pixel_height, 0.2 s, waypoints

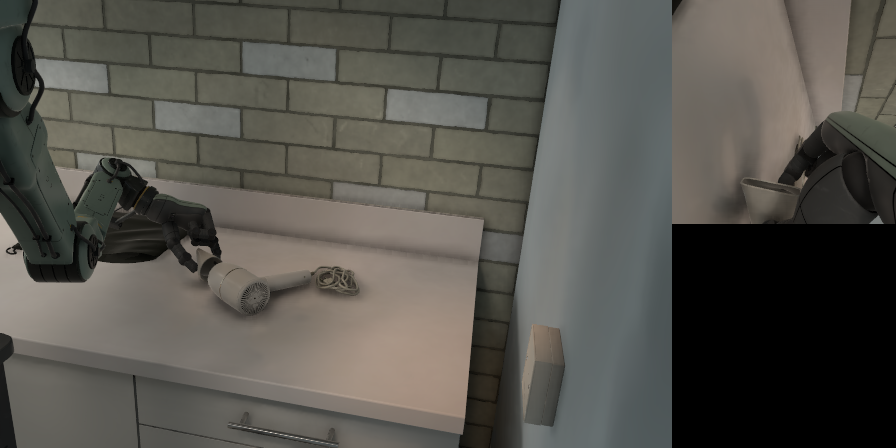R -253 621 1318, 51 65 -56, 74 0 68, 23, tips 20 27 149, 20 83 150, 8 54 76, -13 52 68. Camera 671, 2 37 93, 100 -4 0

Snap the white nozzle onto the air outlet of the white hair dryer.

R205261050500500500486t501514497i502486497m500500500r500500500
